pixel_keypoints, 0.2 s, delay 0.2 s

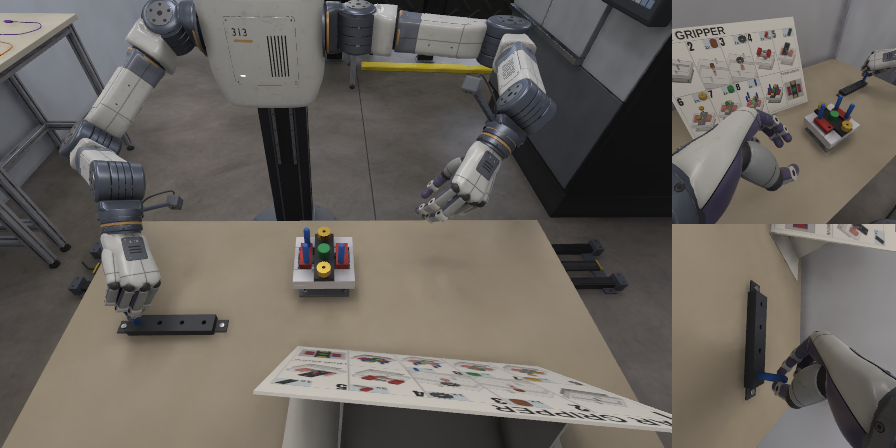R -359 150 593, -41 86 29, 75 50 -44, 0, tips 15 34 124, 16 56 125, 7 43 71, -10 40 63, -21 39 56. L 168 -41 634, -57 44 69, 24 -72 65, 32, tips 15 -23 124, 24 -71 125, 6 -71 125, -10 -40 66, -21 -39 59. Camera 607, 1 -67 -74

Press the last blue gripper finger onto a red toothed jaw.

R303520456284608456289615460t502513496i502487495m500500496r500500496l500501498 L644412500590453497588479503t500500500i500499500m500500500l500500500
